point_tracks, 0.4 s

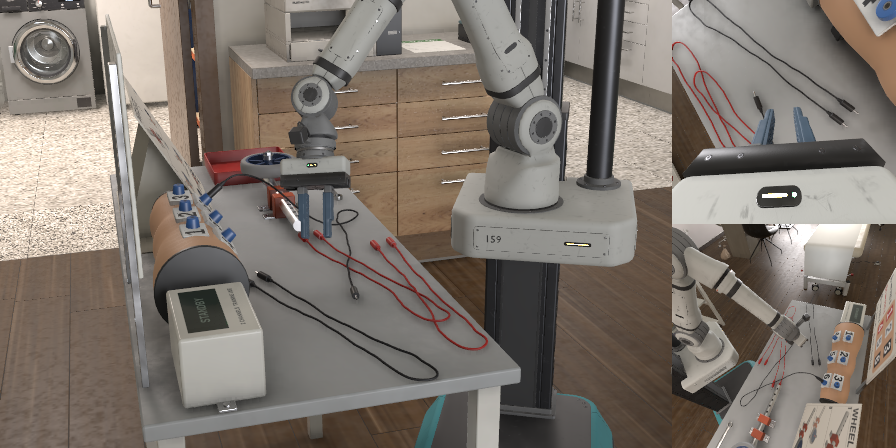R -33 11 1554, 1 99 -13, -98 4 21, 27. Base. Camera 624, -3 -94 -33
0: (314.4, 159.0, 1.570)
1: (329.0, 229.2, 1.549)
2: (301.6, 230.4, 1.559)
base: (0.000, 0.000, 0.000)

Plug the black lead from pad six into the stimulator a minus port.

0: (346.0, 191.4, 1.560)
1: (366.4, 260.4, 1.531)
2: (338.0, 262.2, 1.527)
base: (0.000, 0.000, -0.001)
